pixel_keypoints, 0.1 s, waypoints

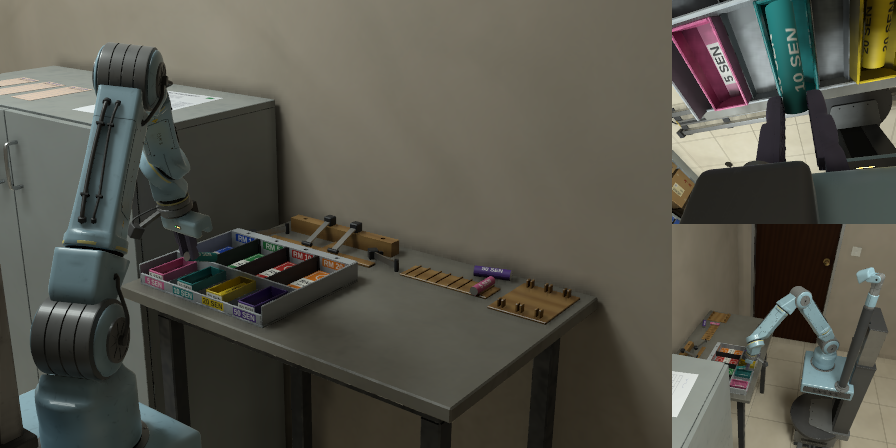R -300 54 1800, 14 88 46, 76 20 -61, 18. Base. Camera 724, -1 -95 -32

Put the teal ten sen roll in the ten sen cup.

R337461500347539497353542503 B500499500
